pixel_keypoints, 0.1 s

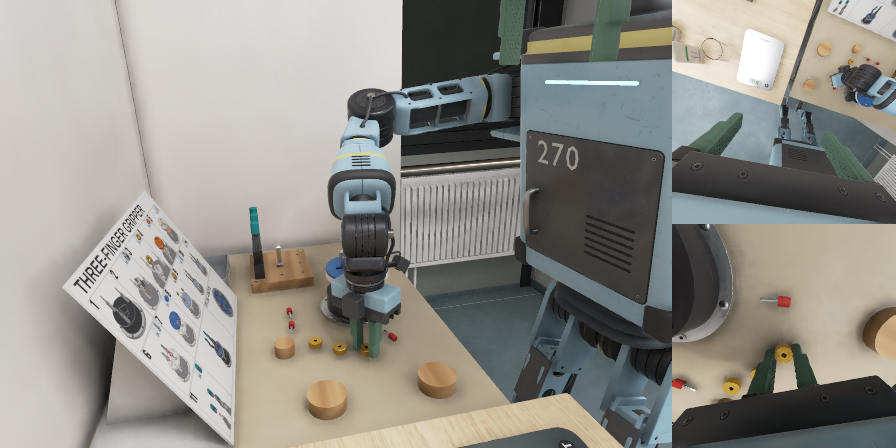R 53 213 764, 4 94 33, 78 18 -60, 24. L 206 -166 419, 3 94 33, -29 -31 91, 110. Base. Camera 473, -4 -94 -33

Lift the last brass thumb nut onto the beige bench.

R528589501520676498538686503 L728090509668248507767238509 B500500500
